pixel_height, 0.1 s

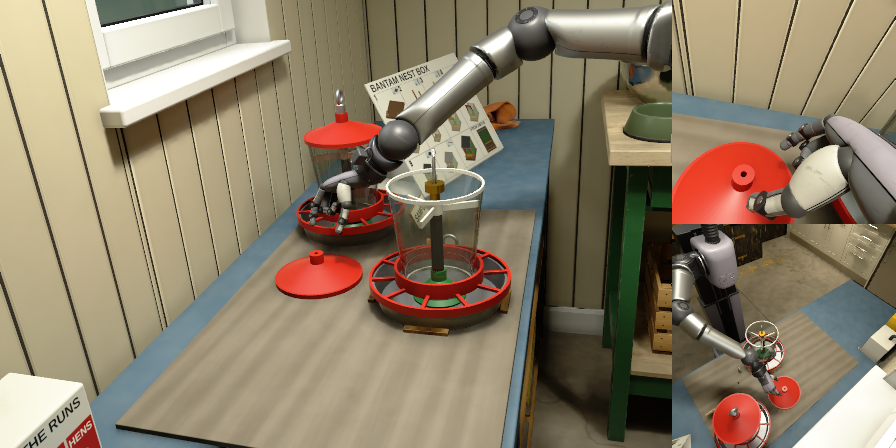R -64 464 1108, -36 85 -38, -72 0 69, 37, tips 13 5 105, 13 73 106, 6 37 62, -8 34 55. Base. Camera 569, -4 39 92, 100 10 0

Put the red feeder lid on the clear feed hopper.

R324225101500500501501t500499500i500500500m500500499r500500500 B500500500
